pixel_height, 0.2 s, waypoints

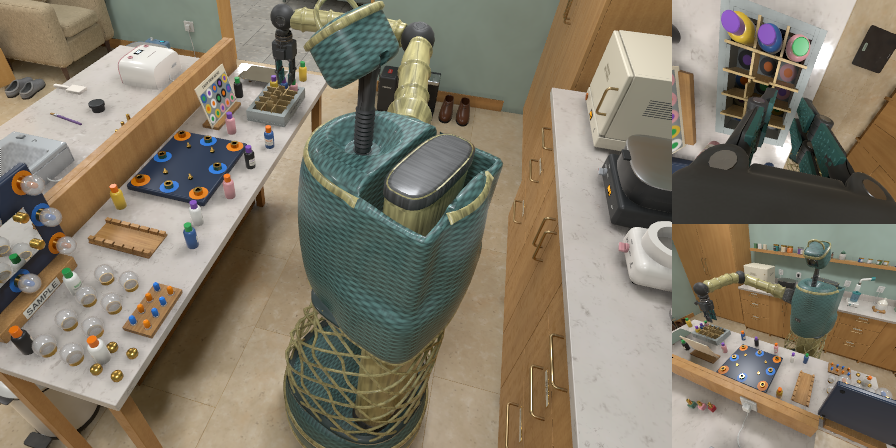R -174 873 1694, 0 100 0, 96 0 -28, 30. Base. Camera 1015, 2 70 71, 100 -2 0

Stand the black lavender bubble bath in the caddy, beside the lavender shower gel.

R280084142499500500500 B500500500
